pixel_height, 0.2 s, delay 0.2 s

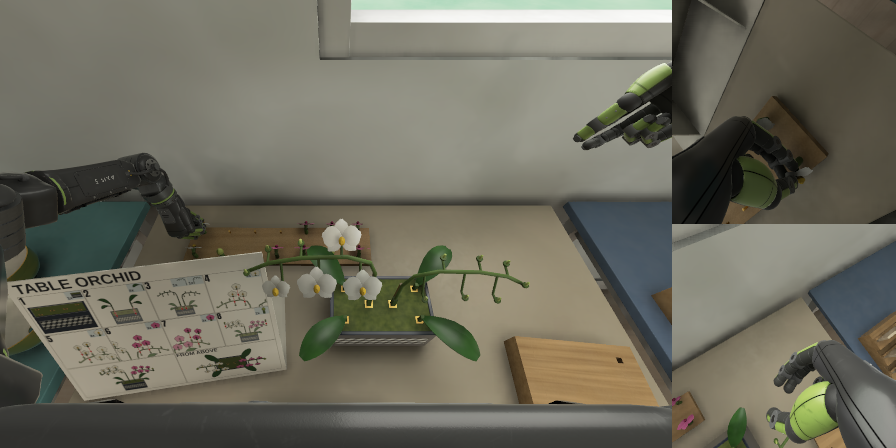R 366 247 335, -55 83 -1, 74 50 44, 25, tips 15 27 124, 23 67 125, 6 67 125, -10 40 66, -21 39 60. L -386 625 446, 26 82 51, 0 -53 85, 1, tips 15 -37 124, 24 -55 126, 6 -53 125, -10 -40 65, -21 -39 58. Base. Head 0 54. Camera 682, 0 81 58, 100 0 0

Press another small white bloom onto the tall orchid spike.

R587134435500500500501t500500499i500500500m500499500r500500500l500500499 L198222063500500500499t500497499i500504499m500502499r499499496l500500497 B500500500
